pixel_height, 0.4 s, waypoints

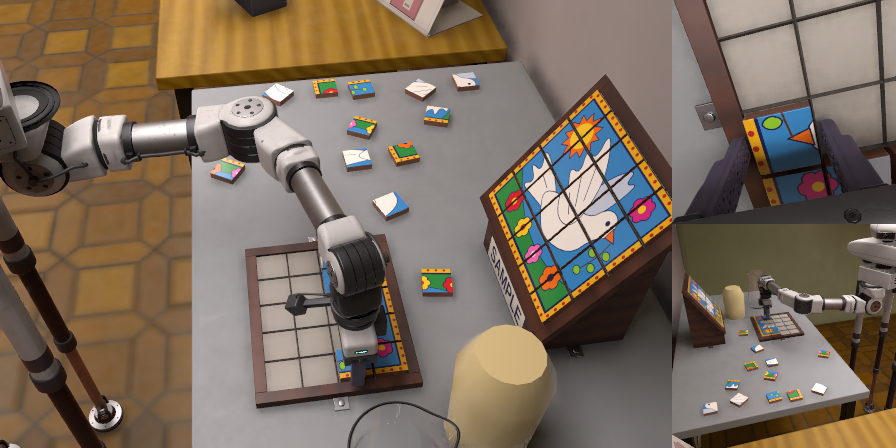R 22 931 584, 0 100 -1, -14 1 99, 59. Base. Camera 960, 0 73 68, 100 1 0

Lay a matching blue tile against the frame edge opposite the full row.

R353354041500500500506 B500500500
